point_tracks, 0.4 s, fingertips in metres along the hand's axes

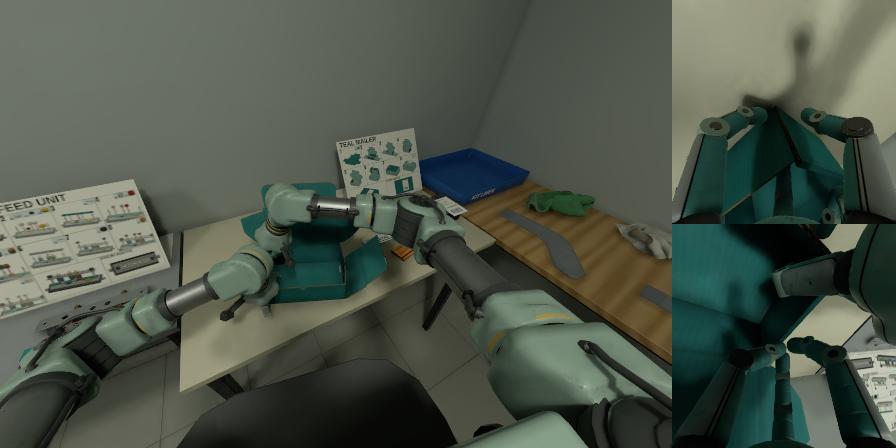R -202 93 659, -39 58 71, -92 -19 -35, 4, tips 0 -6 147, 12 6 146, -10 4 147. L -203 204 638, -14 49 86, -98 -21 -4, 44, tips 0 31 147, 26 -15 146, -26 -15 146. Base. Camera 1411, 0 -76 -65
0: (274.4, 232.1, 0.573)
1: (270.6, 255.2, 0.663)
2: (262.3, 254.1, 0.655)
3 thumb: (0.000, -0.006, 0.147)
4 index: (0.012, 0.006, 0.146)
5 middle: (-0.010, 0.004, 0.147)
10: (257.0, 283.5, 0.535)
11: (252.6, 292.2, 0.637)
12: (275.0, 296.6, 0.640)
13 thumb: (0.000, 0.031, 0.147)
14 index: (0.026, -0.015, 0.146)
15 middle: (-0.026, -0.015, 0.146)
base: (0.000, 0.000, 0.000)

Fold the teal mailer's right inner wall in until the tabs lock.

0: (277.1, 229.5, 0.567)
1: (273.7, 253.4, 0.657)
2: (263.5, 252.1, 0.647)
3 thumb: (0.000, -0.016, 0.147)
4 index: (0.015, 0.008, 0.147)
5 middle: (-0.016, 0.007, 0.147)
10: (257.1, 283.6, 0.535)
11: (252.6, 292.2, 0.637)
12: (275.0, 296.7, 0.640)
15 middle: (-0.026, -0.016, 0.146)
